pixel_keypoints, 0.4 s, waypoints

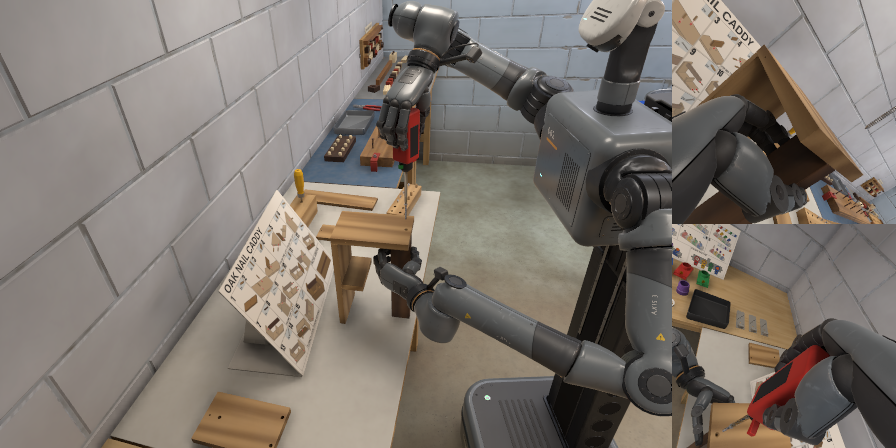R 148 -174 905, 5 85 52, -70 40 -59, 35, tips 17 22 123, 26 74 124, 6 74 125, -15 70 121. L 155 63 1064, 25 -56 79, 97 7 -25, 41, tips 17 -19 123, 26 -76 125, 6 -77 124, -15 -77 121. Base. Camera 892, -8 -82 -57

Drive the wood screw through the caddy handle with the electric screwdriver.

R574293512577377506565386516t507550475i500480495m500475489r498495499 L556588500573539502554536499t507449476i497533489m500516496r500509498 B500500500
